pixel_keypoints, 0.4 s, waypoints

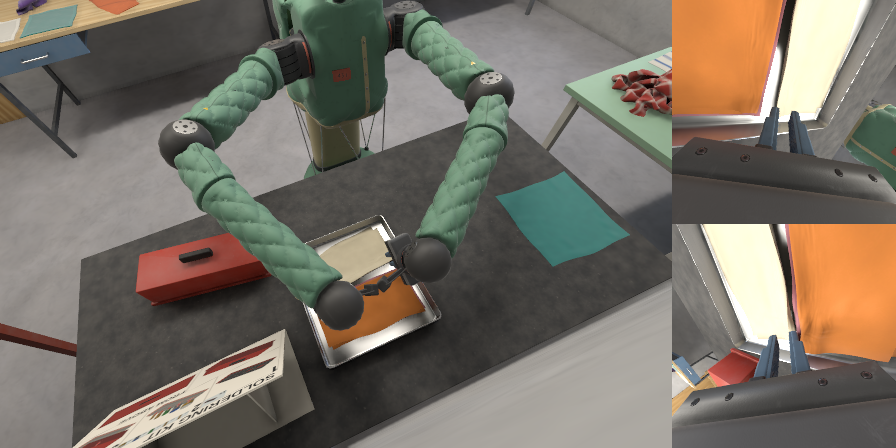R -27 167 781, -16 9 98, 42 91 -1, 15. L 146 89 818, -16 9 98, -42 -91 1, 15. Base. Camera 805, -8 -53 -84

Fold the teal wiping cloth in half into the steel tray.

R500602448488583456494603456 L579541450557532458564551457 B500500500
